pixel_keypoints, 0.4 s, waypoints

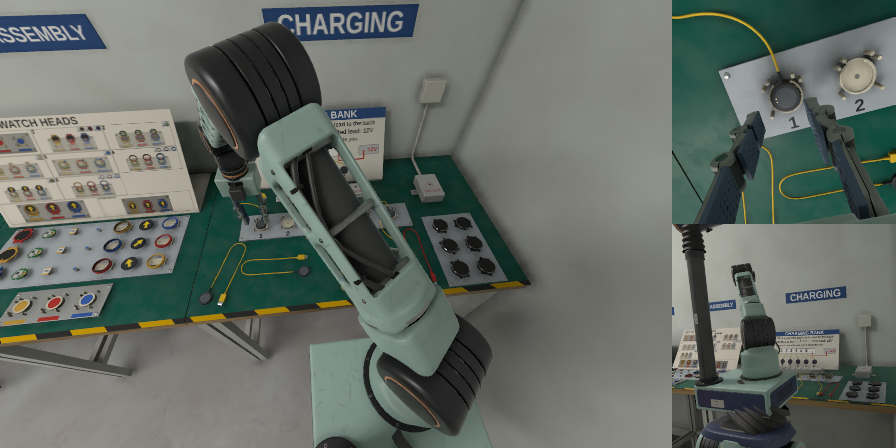R -246 -21 750, 0 60 80, 100 -8 5, 46. Base. Camera 651, 0 -61 -79

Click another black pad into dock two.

R364505343372542369396545360 B500500500
